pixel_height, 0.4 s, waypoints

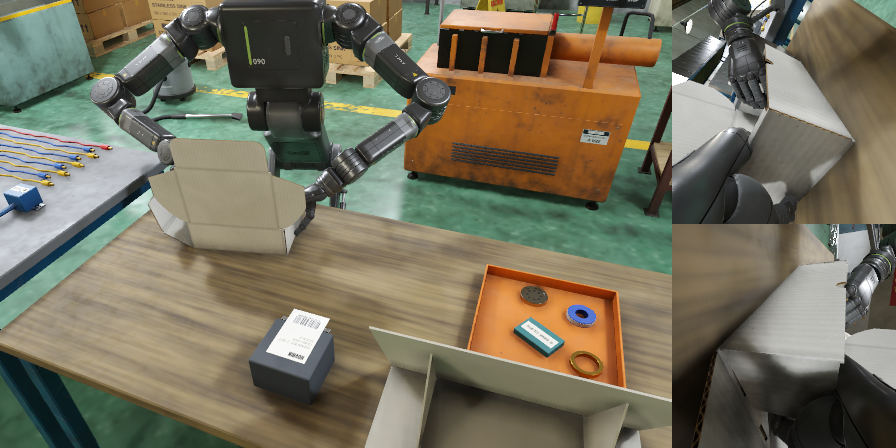R -363 754 1046, -10 71 -69, 99 0 -14, 0, tips 15 41 123, 21 54 125, 3 51 125, -12 49 121, -27 49 109. L -137 756 1024, -25 88 -39, 97 21 -15, 9, tips 13 -37 122, 21 -60 124, 4 -62 124, -13 -63 122, -27 -66 110. Base. Camera 778, -2 59 81, 100 4 0

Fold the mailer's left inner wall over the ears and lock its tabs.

R206227022500500500500t504527487i498474485m501493496r501498499l499500500 L293229022499501500508t501506501i500495500m500498500r500494500l500494500 B500500500
